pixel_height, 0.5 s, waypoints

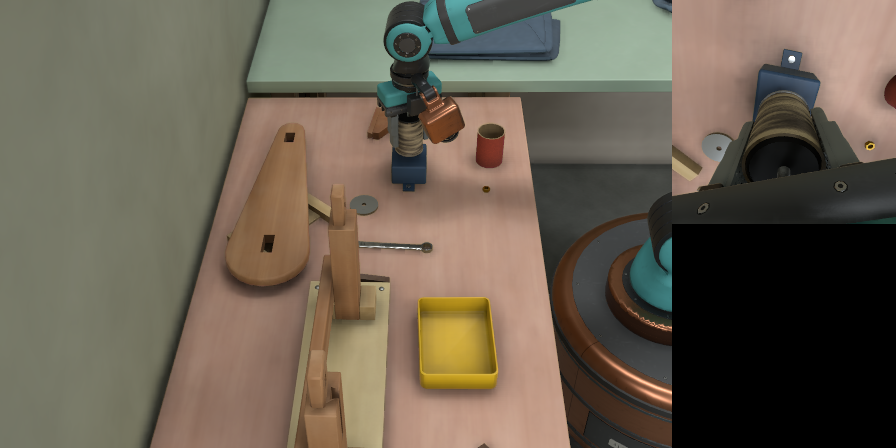R 86 960 1292, 0 100 0, 94 0 33, 52. Camera 1050, -4 67 74, 100 6 0

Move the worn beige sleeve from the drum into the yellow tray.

R409123118500500500497
